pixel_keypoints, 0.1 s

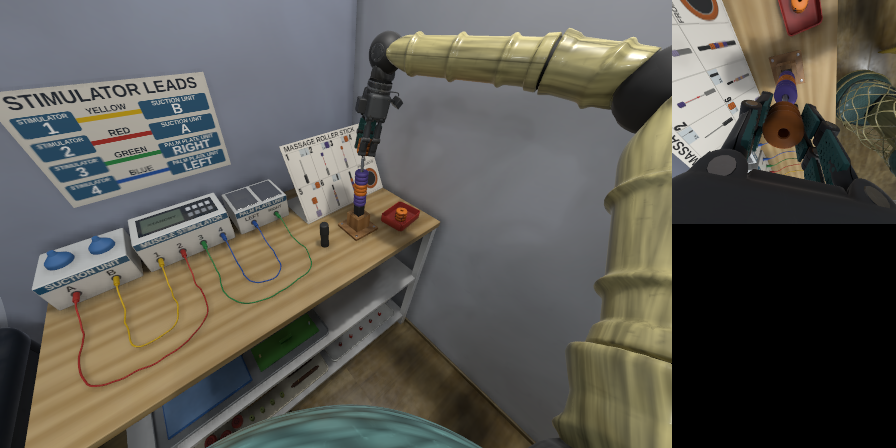R 88 -231 732, -15 77 62, 14 64 -75, 40. Head -9 40. Camera 616, 0 -76 -65

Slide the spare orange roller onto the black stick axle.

R538321504526379499530390508 E500500
